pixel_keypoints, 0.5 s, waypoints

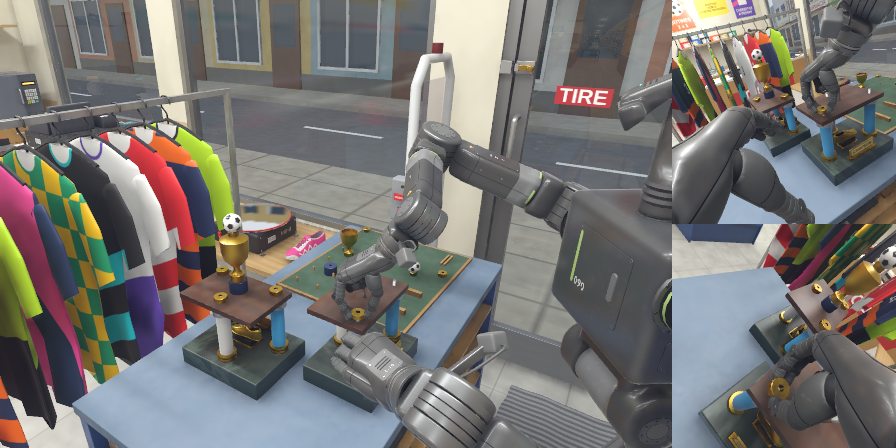R 41 167 863, 0 91 41, -98 -7 16, 18, tips 14 28 124, 23 62 125, 7 61 125, -10 43 56, -22 41 51. L 70 219 664, 8 52 85, 66 61 -44, 96, tips 15 12 123, 21 -106 124, 4 -106 125, -13 -107 122, -28 -104 102. Base. Camera 1606, 0 -91 -40

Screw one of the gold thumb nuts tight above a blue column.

R516546501527630500504626501t499496500i500504500m500504501r500499500l500500500 L547685500575767500520678500 B500500500
